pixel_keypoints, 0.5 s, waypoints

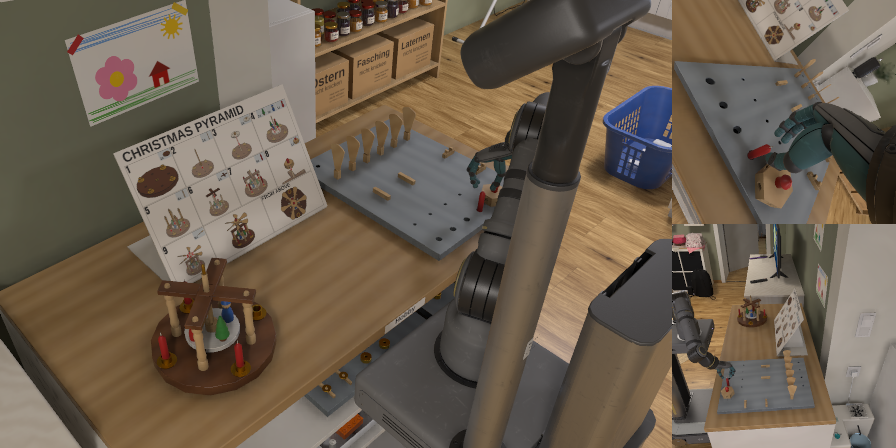R 336 -91 1513, -1 77 63, -90 -28 33, 25, tips 13 21 104, 20 58 106, 5 58 105. Base. Camera 971, 1 -78 -63

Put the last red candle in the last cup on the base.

R652394516654464515633455516t500500500i500500500m500500500 B500500500
